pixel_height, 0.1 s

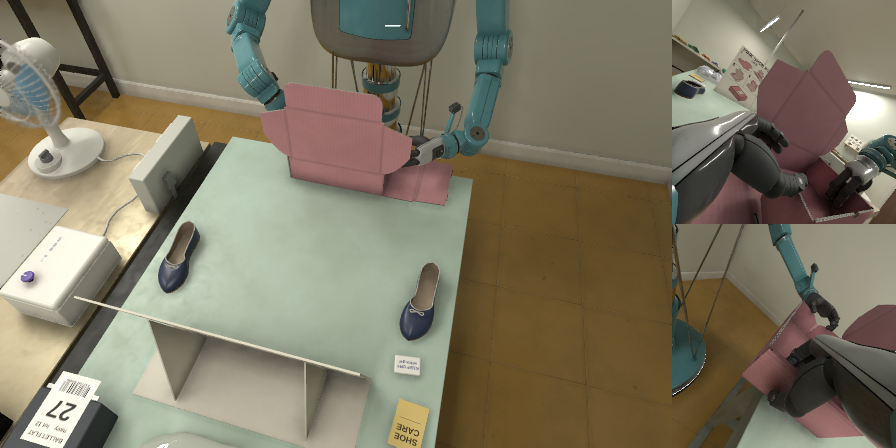R -100 822 950, 3 100 -1, 96 -3 -30, 21, tips 16 31 123, 21 66 125, 4 67 125. L 110 771 870, -95 10 29, 30 18 94, 48, tips 20 -18 124, 21 -81 125, 5 -81 125. Base. Camera 850, -2 78 63, 100 3 0

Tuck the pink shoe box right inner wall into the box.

R305144024498500495485t501518494i499487496m500493498 L387148076500500500504t495504500i500500500m499501500 B500500500
